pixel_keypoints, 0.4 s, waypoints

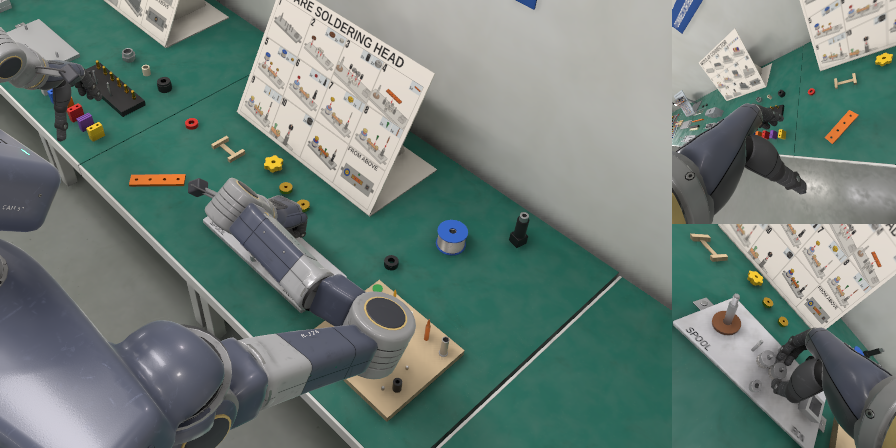R -108 33 1394, 0 66 75, 54 -63 56, 30, tips 15 25 124, 24 69 126, 6 69 125, -10 41 63, -21 39 57. L -469 -200 1396, 1 67 74, -31 71 -63, 96, tips 15 12 123, 21 -106 124, 4 -106 125, -13 -107 122, -28 -104 102. Base. Camera 1097, 0 -67 -74

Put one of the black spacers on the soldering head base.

R444451467440533470455509468t500500500i500500500m500500500r500500502l500500502 L225254500227365500259306500 B500500500
